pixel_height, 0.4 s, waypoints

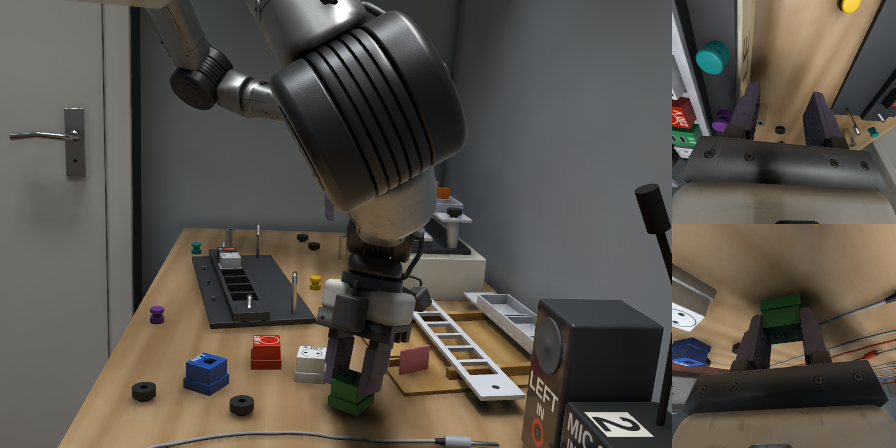R 38 322 679, -13 97 -21, 84 0 -54, 34. L 31 237 1207, 0 100 0, -98 0 -17, 49. Camera 362, 1 21 98, 100 -6 0

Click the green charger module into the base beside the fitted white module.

R349300122500466500466 L344212125500500500500
